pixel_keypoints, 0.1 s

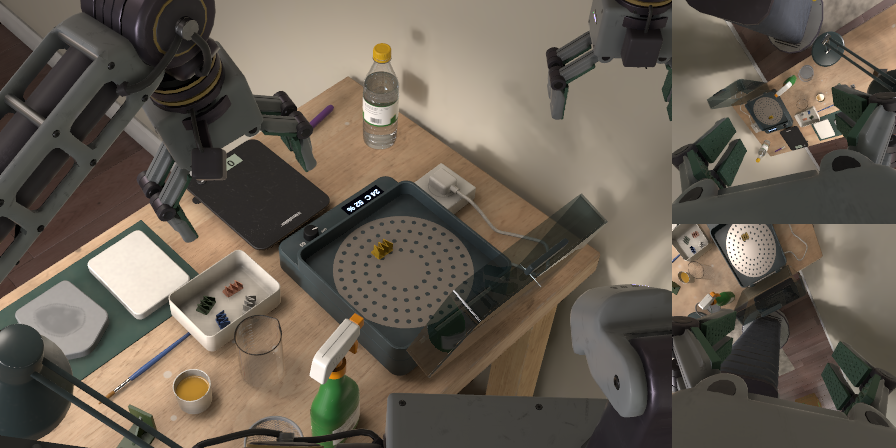R 300 -129 1076, 1 64 76, 100 2 -3, 112. L -87 -34 909, 22 54 81, -85 52 -12, 112. Camera 2197, -1 -64 -77

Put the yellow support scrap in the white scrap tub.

R798188500713319500835322500 L338325505330509503445381506
